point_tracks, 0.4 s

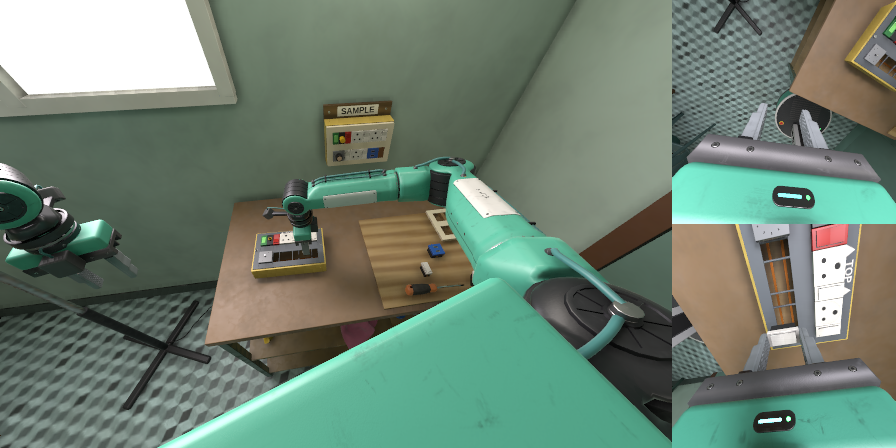R -98 68 733, 1 66 75, -13 -75 65, 43. L -434 102 437, -1 66 75, 92 -30 27, 48. Base. Head -24 49. Camera 713, 0 -66 -75
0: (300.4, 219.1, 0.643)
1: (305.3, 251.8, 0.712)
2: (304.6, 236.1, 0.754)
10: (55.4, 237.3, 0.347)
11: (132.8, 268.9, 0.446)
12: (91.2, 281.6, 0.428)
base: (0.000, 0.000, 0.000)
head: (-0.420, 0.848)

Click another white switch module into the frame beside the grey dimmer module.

0: (268.4, 221.2, 0.641)
1: (276.2, 252.4, 0.714)
2: (277.0, 239.1, 0.749)
10: (55.0, 237.5, 0.347)
11: (132.6, 269.1, 0.446)
12: (91.0, 281.7, 0.428)
head: (-0.418, 0.849)
